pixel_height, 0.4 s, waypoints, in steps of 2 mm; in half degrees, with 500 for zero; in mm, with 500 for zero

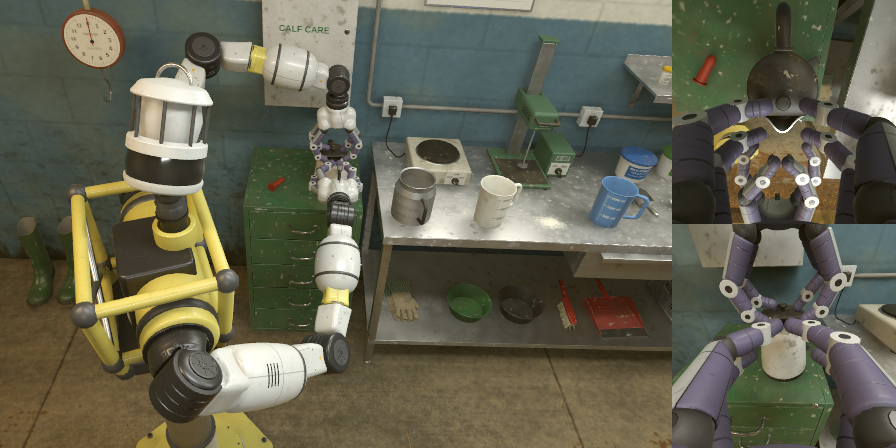R 71 1172 1694, -5 14 99, 100 0 5, 0, tips 29 -13 234, 29 13 235, -29 62 235, -29 -62 235. L 68 1158 1787, 2 100 9, 99 -3 10, 38, tips 29 35 221, 29 -29 211, -29 -43 224, -29 43 224. Camera 2189, 4 65 76, 100 -6 0

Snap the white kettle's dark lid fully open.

R334170508500500500500t500500500i500500500m500500500r500500500 L333156510498500503501t500501498i500506497m500511487r500489487
